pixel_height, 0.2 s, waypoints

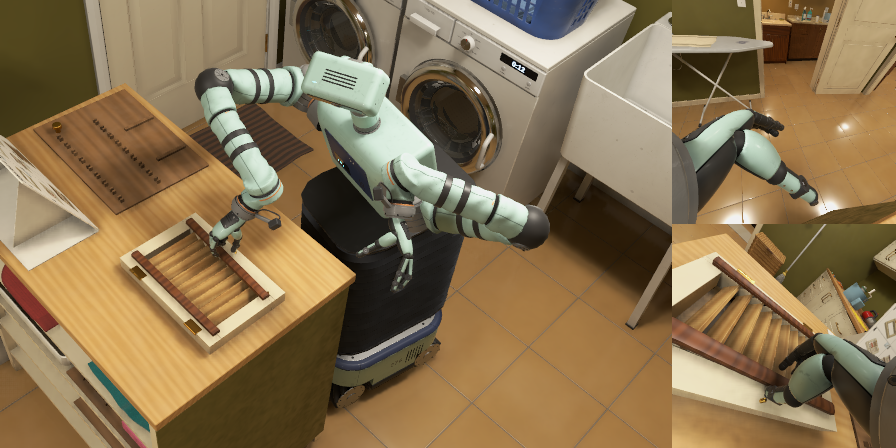R -122 1450 1205, 0 100 0, -90 0 -43, 17, tips 12 19 104, 13 60 105, 5 37 62. L 208 1249 1012, -59 69 -41, -73 -25 63, 81, tips 13 10 103, 18 -89 104, 3 -89 105. Base. Camera 1505, 7 74 67, 100 -10 0

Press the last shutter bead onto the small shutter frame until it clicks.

R227248064500501500493t500505500i500495500m500500500 L377270255 B500500500
